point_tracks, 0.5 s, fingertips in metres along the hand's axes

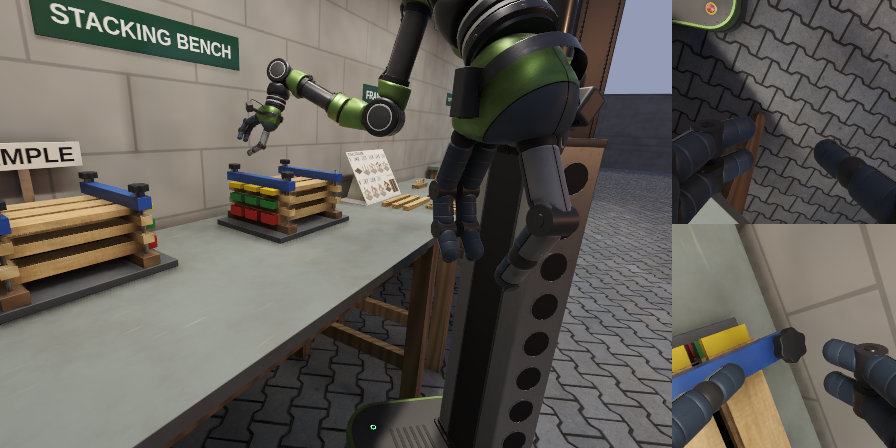R -281 -255 1118, -67 62 41, -44 -78 44, 50, tips 0 -34 146, 12 33 147, -12 33 147. L 116 24 276, -4 96 28, 26 28 -92, 37, tips 0 28 145, 12 -26 146, -12 -27 147. Base. Camera 354, 4 -96 -28
0: (269.1, 114.7, 1.069)
1: (250.2, 150.2, 1.102)
2: (243.0, 135.3, 1.133)
3 thumb: (0.000, -0.034, 0.146)
4 index: (0.012, 0.033, 0.147)
5 middle: (-0.012, 0.033, 0.147)
10: (510.1, 90.4, 0.242)
11: (509.4, 267.9, 0.249)
12: (461.3, 241.4, 0.302)
13 thumb: (0.000, 0.028, 0.145)
14 index: (0.012, -0.026, 0.146)
15 middle: (-0.012, -0.027, 0.147)
base: (0.000, 0.000, 0.000)

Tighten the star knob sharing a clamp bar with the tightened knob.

0: (238.7, 102.7, 1.109)
1: (230.1, 141.7, 1.116)
2: (238.2, 139.6, 1.182)
10: (509.0, 90.3, 0.243)
11: (508.6, 267.5, 0.250)
12: (460.5, 241.1, 0.303)
15 middle: (-0.012, -0.026, 0.146)
